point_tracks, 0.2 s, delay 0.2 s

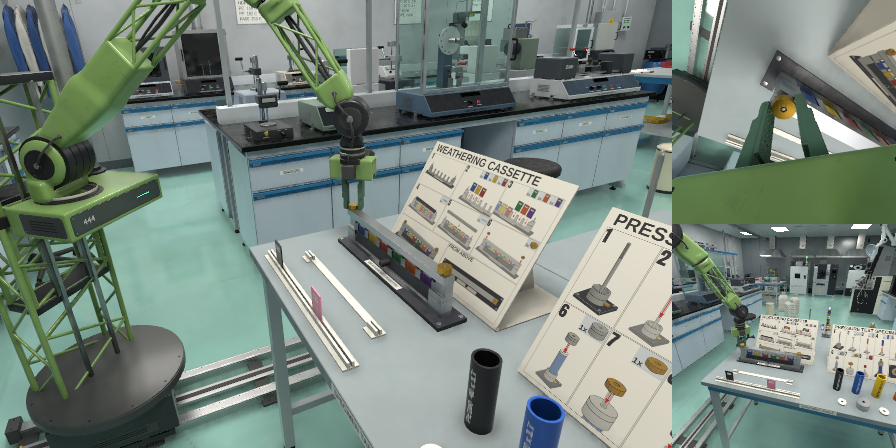R 47 -40 1128, 4 92 40, 94 10 -32, 27. Base. Camera 519, -4 -92 -40
0: (351.8, 163.6, 1.080)
1: (344.2, 206.9, 1.135)
2: (361.4, 208.6, 1.120)
base: (0.000, 0.000, 0.000)

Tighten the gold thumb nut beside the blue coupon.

0: (351.9, 163.6, 1.080)
1: (350.5, 206.8, 1.135)
2: (355.9, 208.6, 1.121)
